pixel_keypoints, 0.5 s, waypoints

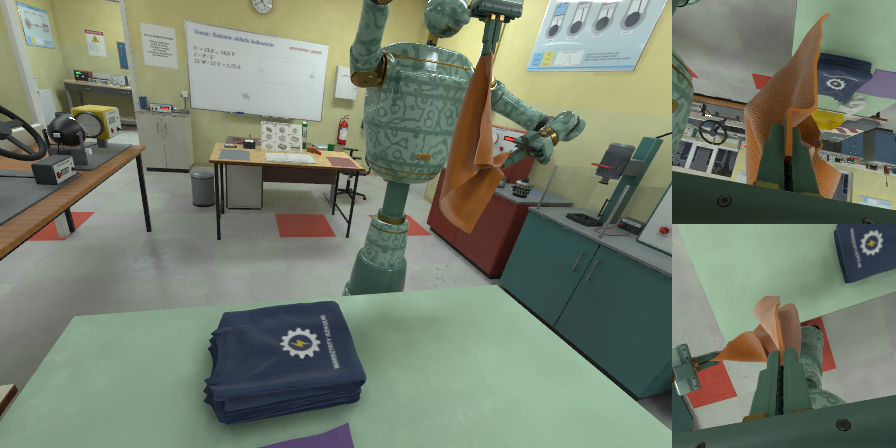R 384 -437 752, -7 96 26, -98 -2 -19, 3. L 536 -195 951, -85 52 12, 14 44 -89, 3. Base. Camera 1459, 13 -90 -41

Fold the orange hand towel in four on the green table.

R643169510635251505629250514 L709345481679389494676387485
